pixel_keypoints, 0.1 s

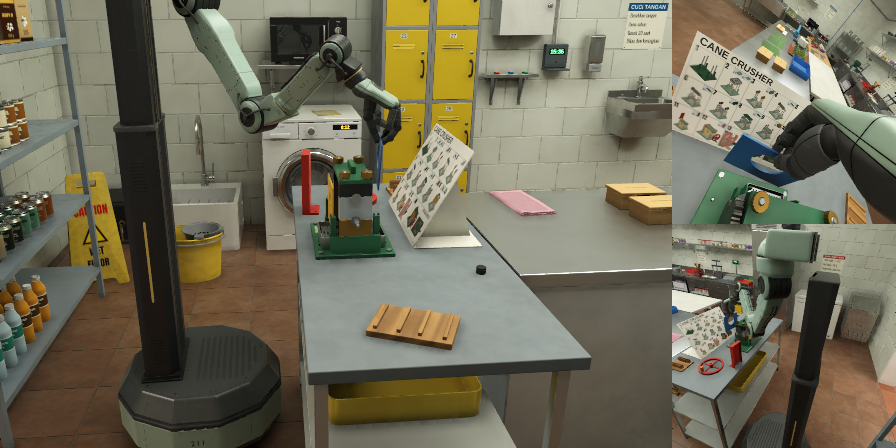R 124 -237 1651, 0 93 37, 100 3 -8, 0, tips 19 45 148, 31 62 150, 8 64 149, -13 47 70. Base. Camera 1460, 0 -94 -33

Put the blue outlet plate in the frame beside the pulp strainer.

R539313475536380475544380475t503517494i498490496m500493496r500501500 B500500500
